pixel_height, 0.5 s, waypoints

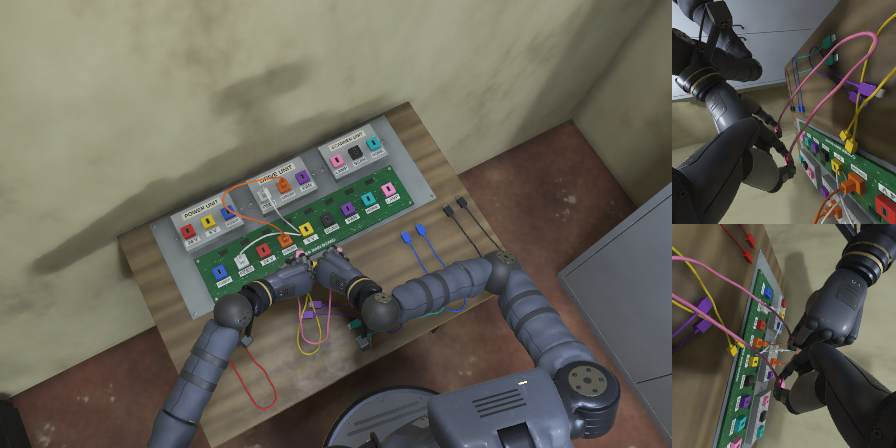R 38 1337 424, 14 67 73, -98 0 18, 2, tips 15 36 124, 16 61 125, 7 45 63, -10 42 56, -22 42 51. L -43 1336 416, 9 56 82, -100 1 10, 3, tips 16 -33 124, 16 -58 125, 7 -45 63, -10 -43 56, -22 -41 51. Base. Camera 1489, 2 94 35, 100 -3 0

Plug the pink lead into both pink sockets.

R334257153500501500498t505533483i507467482m500500501r500500501l500500500 L298260151501499501497t505466484i507532482m500500500r500500500l501501500 B500500478
